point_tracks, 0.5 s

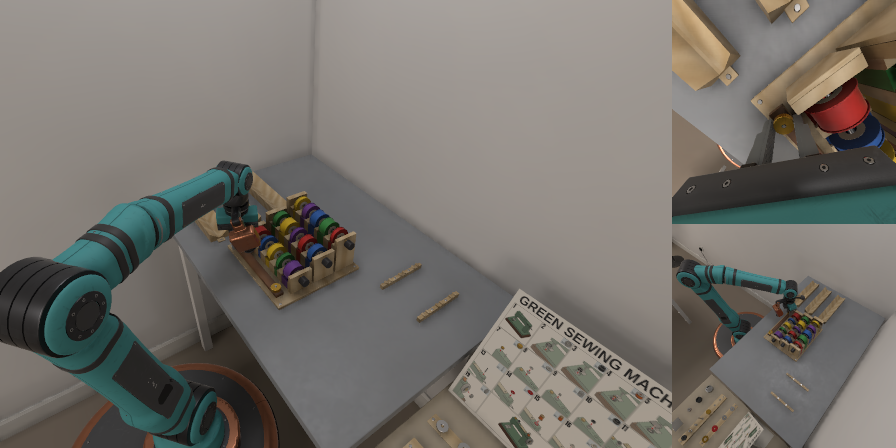R -281 59 1165, -6 79 61, 98 -8 20, 27. Camera 811, 6 -79 -61
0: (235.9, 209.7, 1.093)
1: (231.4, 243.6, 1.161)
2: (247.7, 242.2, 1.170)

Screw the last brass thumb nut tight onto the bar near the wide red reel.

0: (236.0, 209.5, 1.093)
1: (228.8, 243.6, 1.160)
2: (250.3, 241.7, 1.172)
